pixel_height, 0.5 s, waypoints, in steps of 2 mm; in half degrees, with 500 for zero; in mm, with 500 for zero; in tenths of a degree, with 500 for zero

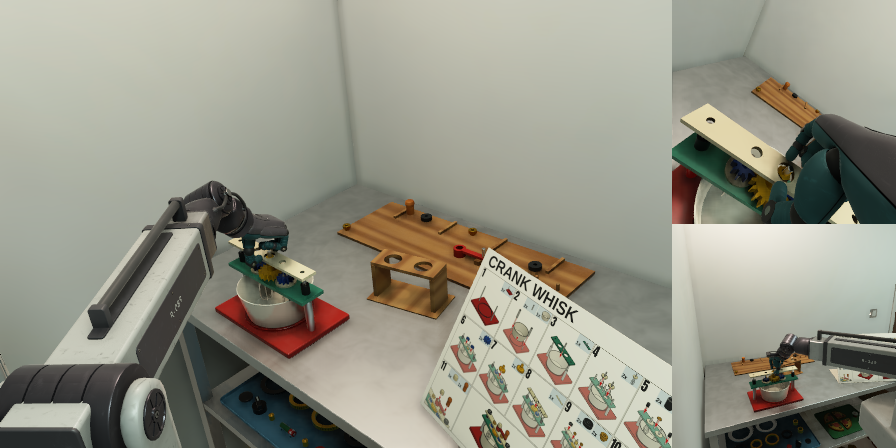R -219 693 1189, -1 99 12, 73 -8 68, 10, tips 17 25 105, 17 69 105, 7 33 70, -7 29 64, -17 31 57. Base. Camera 1701, -5 47 88, 99 11 0

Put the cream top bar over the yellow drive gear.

R269262497500500500490t500505498i501494497m500500500r500500499l500500501 B500500500
